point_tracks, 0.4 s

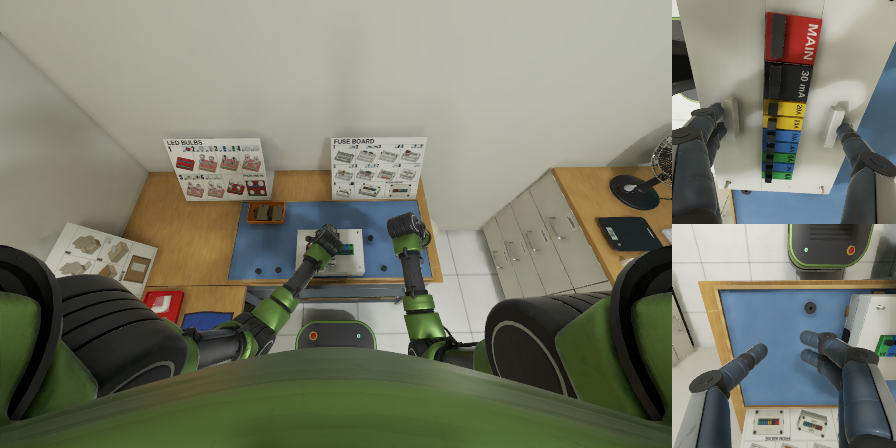R 266 102 900, 0 45 89, -99 9 -5, 36, tips 0 -27 146, 12 26 146, -12 26 147. L -27 98 994, 1 44 90, -2 -90 44, 121, tips 0 68 146, 12 -70 147, -12 -70 147. Base. Head 0 63. Camera 1027, 0 -45 -89
0: (415.7, 237.6, 0.793)
1: (413.3, 249.6, 0.901)
2: (398.7, 251.0, 0.899)
3: (0.000, -0.027, 0.146)
4: (0.012, 0.026, 0.146)
5: (-0.012, 0.026, 0.147)
10: (327.4, 235.3, 0.886)
11: (328.3, 231.3, 1.025)
12: (328.7, 263.4, 0.963)
13: (0.000, 0.068, 0.146)
14: (0.012, -0.070, 0.147)
15: (-0.012, -0.070, 0.147)
base: (0.000, 0.000, 0.000)
head: (0.001, 1.098)

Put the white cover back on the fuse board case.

0: (415.7, 237.6, 0.793)
1: (413.4, 249.6, 0.901)
2: (398.7, 251.0, 0.899)
4: (0.012, 0.026, 0.147)
10: (327.3, 235.6, 0.889)
11: (328.2, 233.1, 1.025)
12: (328.6, 261.7, 0.969)
13: (0.000, 0.013, 0.145)
14: (0.012, -0.029, 0.150)
15: (-0.012, -0.024, 0.150)
head: (0.002, 1.097)
